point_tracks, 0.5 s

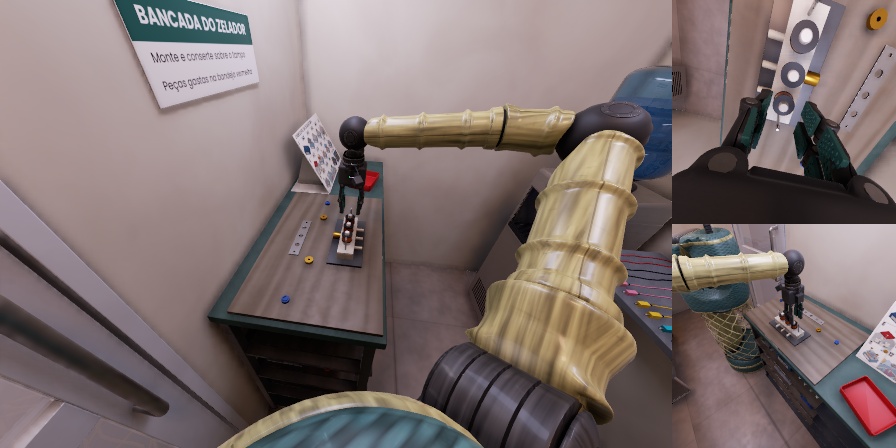R 49 -61 745, -1 79 62, -99 -11 12, 41. Head -34 38. Camera 544, 0 -79 -62
0: (351.8, 171.1, 0.671)
1: (358.9, 205.6, 0.742)
2: (340.7, 203.8, 0.749)
head: (-0.595, 0.662)

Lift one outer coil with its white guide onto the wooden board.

0: (351.6, 177.9, 0.685)
1: (355.8, 210.8, 0.756)
2: (343.5, 209.6, 0.761)
head: (-0.594, 0.662)
